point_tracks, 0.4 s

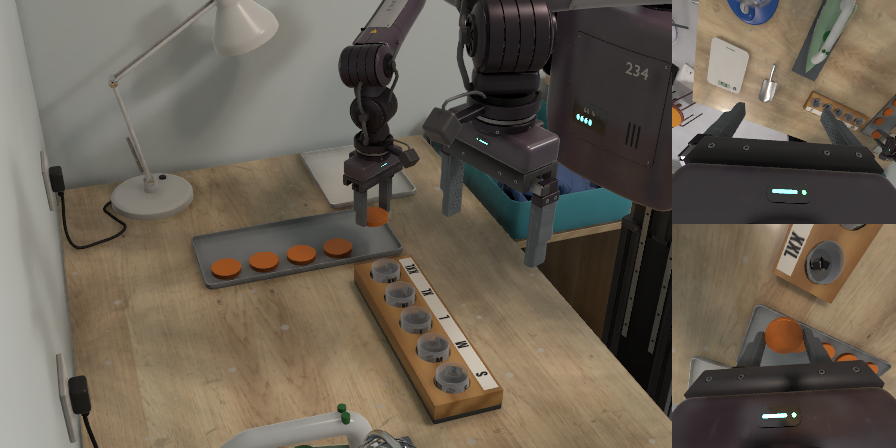R 68 -22 1661, 1 85 53, -67 40 -62, 54. L 160 3 935, 1 85 53, -59 -42 69, 110. Base. Camera 1774, -1 -84 -53
0: (372.4, 152.8, 1.597)
1: (384.9, 203.2, 1.684)
2: (358.7, 219.2, 1.638)
10: (500.8, 120.8, 0.871)
11: (448.0, 200.6, 0.980)
12: (537.7, 254.6, 0.890)
base: (0.000, 0.000, 0.000)

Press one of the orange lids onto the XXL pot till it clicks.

0: (376.6, 162.3, 1.567)
1: (382.6, 212.5, 1.656)
2: (369.1, 230.1, 1.606)
10: (500.6, 120.9, 0.871)
11: (447.9, 200.6, 0.980)
12: (537.6, 254.7, 0.891)
